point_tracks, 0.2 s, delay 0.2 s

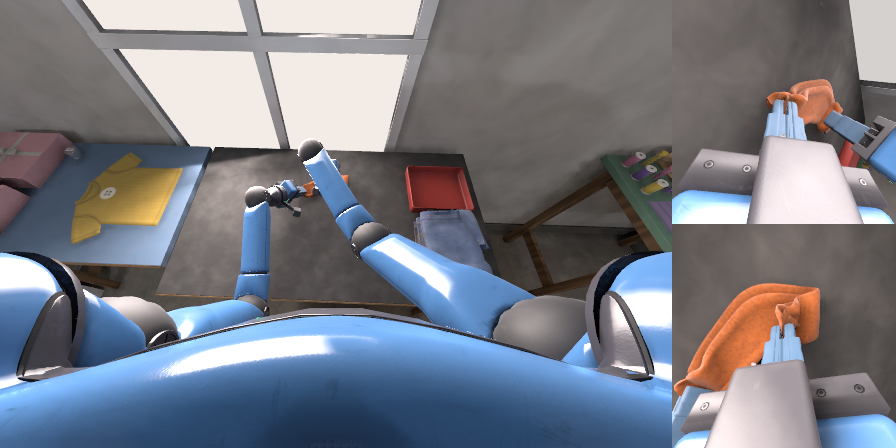R -11 -166 862, 27 20 94, 96 -5 -27, 4. L -132 -124 856, 44 -22 87, 65 -59 -48, 4. Base. Head 0 62. Camera 722, 0 -47 -88
0: (322.0, 166.4, 0.749)
1: (329.3, 180.2, 0.865)
2: (335.2, 179.6, 0.858)
10: (280.0, 194.1, 0.752)
11: (302.4, 188.5, 0.851)
12: (298.8, 192.6, 0.862)
base: (0.000, 0.000, 0.000)
head: (-0.001, 1.082)

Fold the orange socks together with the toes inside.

0: (323.6, 166.4, 0.747)
1: (327.0, 180.4, 0.866)
2: (337.5, 179.6, 0.857)
10: (280.1, 194.1, 0.752)
11: (302.1, 188.8, 0.851)
12: (299.1, 192.3, 0.861)
